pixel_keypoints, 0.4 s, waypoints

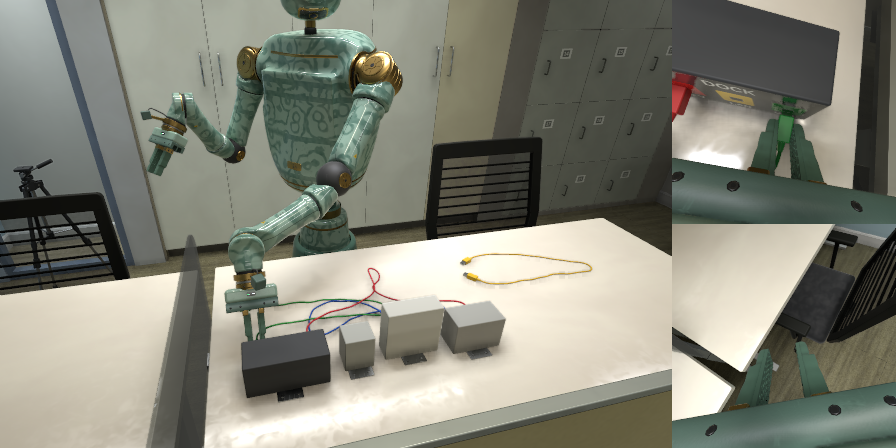R -533 -159 1153, -38 92 -8, -80 -28 52, 27. L -174 259 858, 13 99 -9, -97 11 -20, 14. Base. Camera 685, 0 -88 -48

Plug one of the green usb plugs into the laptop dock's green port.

R336363500 L415597488416680490425677487 B500500500
